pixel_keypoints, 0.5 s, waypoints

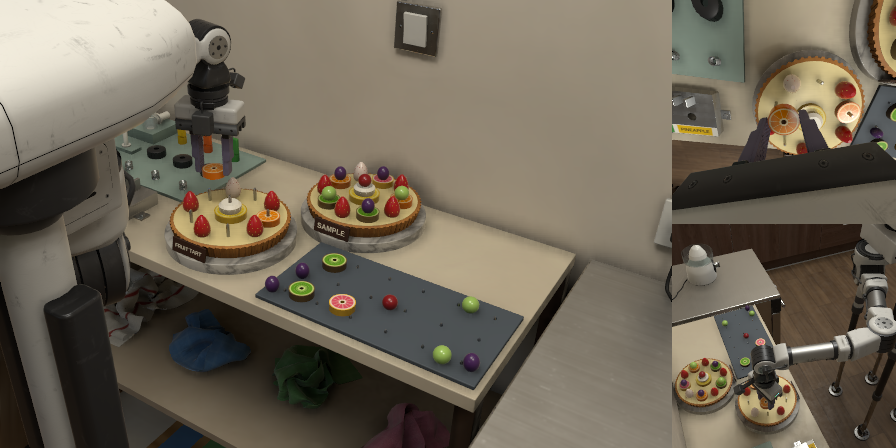R -217 -103 1352, -2 86 51, 98 13 -18, 41. Base. Camera 729, 3 -86 -51

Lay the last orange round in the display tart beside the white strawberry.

R367323508360415507385420509 B500500500
